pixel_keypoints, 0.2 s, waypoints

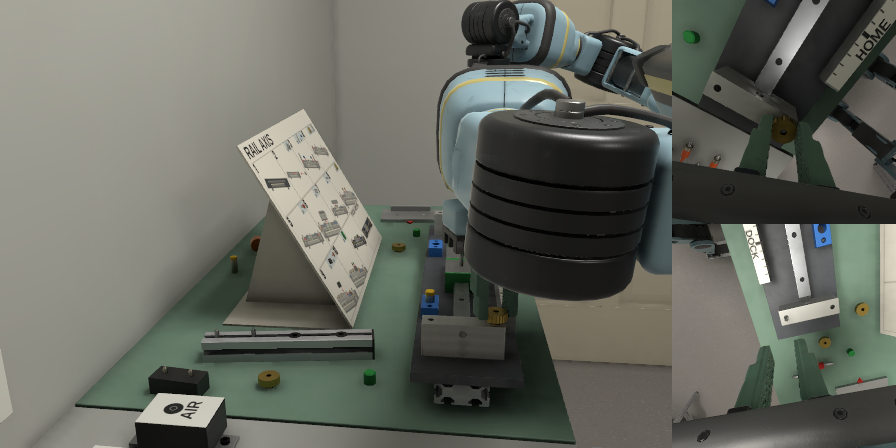R 259 -130 1128, 3 96 28, -98 -2 18, 22. L 177 91 726, 3 96 29, 99 -8 15, 23. Base. Camera 1268, -3 -96 -28

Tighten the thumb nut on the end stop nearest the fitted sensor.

R650281499 L661466498664624485648618510 B500500500
